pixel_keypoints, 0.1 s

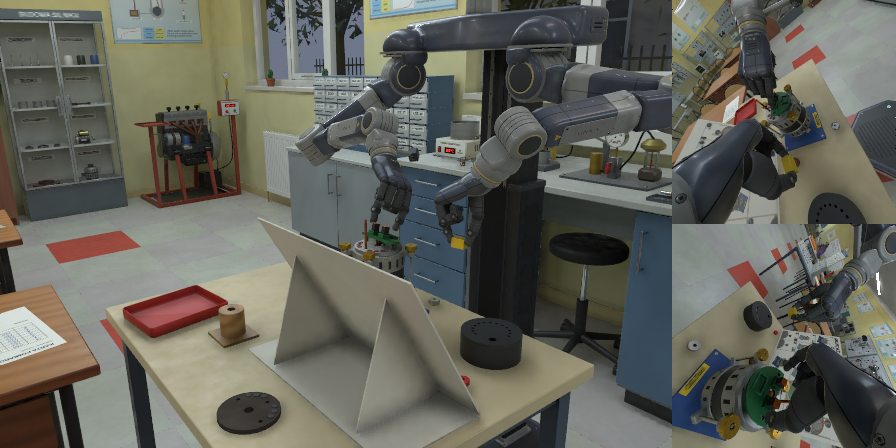R 107 -7 1202, -31 95 4, 51 20 -84, 44, tips 15 7 124, 15 87 126, 7 44 74, -10 40 66, -21 40 59. L 235 25 1065, 3 96 28, 77 15 -62, 11, tips 15 -28 124, 15 -63 125, 7 -45 62, -10 -42 56, -22 -42 51. Base. Camera 1360, -3 -96 -28

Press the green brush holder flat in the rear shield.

R563424503538498504557508499t500500500i500500500m500500500r500500500l500500499 L623427500625519504616517497t501484496i502516495m500500500r500501501l500500500 B500500500
